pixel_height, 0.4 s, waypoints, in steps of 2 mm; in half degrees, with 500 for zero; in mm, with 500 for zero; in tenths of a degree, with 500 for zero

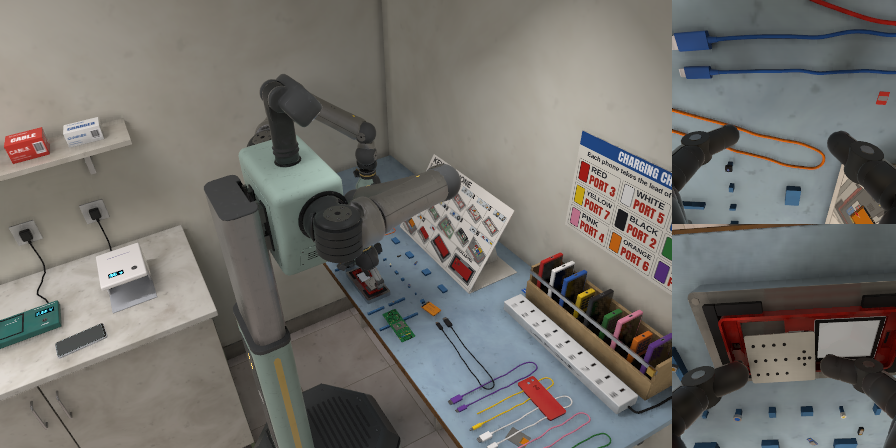R -1 1184 1298, 14 99 5, -44 2 90, 49, tips 0 -34 131, 23 103 129, 0 33 134, -23 100 132. L 12 1143 1647, 0 100 1, 90 0 43, 64, tips 0 41 140, 23 -101 130, 0 -40 141, -23 -103 129. Base. Camera 2066, -6 59 81, 99 10 0

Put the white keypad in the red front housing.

R372280441500500500498t500500499i500500500m500499497r500503497 L370208462500500500499t500500500i500499499m500499500r500500500 B500500500
